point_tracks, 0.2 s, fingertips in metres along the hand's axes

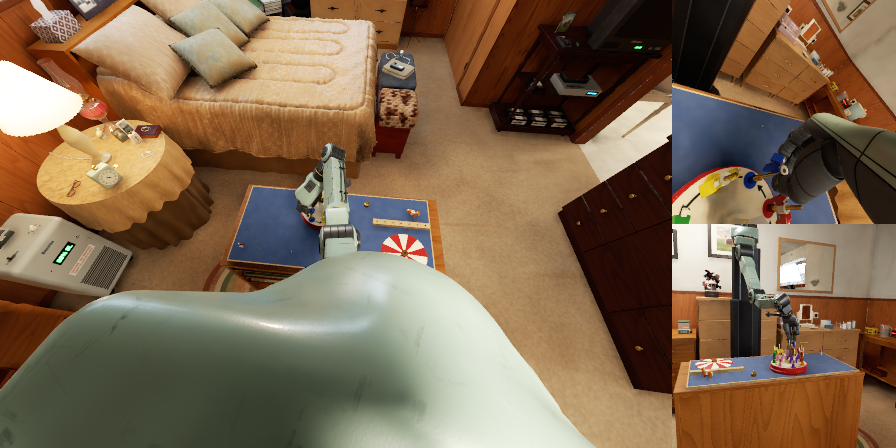R -111 -73 963, -11 33 94, -72 62 -31, 11, tips 20 41 148, 30 73 150, 8 71 150, -14 51 67. Base. Head 21 62. Camera 1726, 0 -48 -88
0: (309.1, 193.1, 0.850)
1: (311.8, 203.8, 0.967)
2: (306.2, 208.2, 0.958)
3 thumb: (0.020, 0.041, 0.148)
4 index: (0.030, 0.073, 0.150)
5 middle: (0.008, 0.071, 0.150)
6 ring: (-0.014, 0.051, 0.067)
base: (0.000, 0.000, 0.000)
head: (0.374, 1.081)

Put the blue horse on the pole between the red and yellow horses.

0: (309.5, 193.1, 0.854)
1: (310.7, 204.7, 0.969)
2: (307.3, 207.6, 0.962)
3 thumb: (0.021, 0.051, 0.145)
4 index: (0.029, 0.067, 0.148)
5 middle: (0.008, 0.067, 0.148)
6 ring: (-0.014, 0.051, 0.068)
head: (0.372, 1.081)
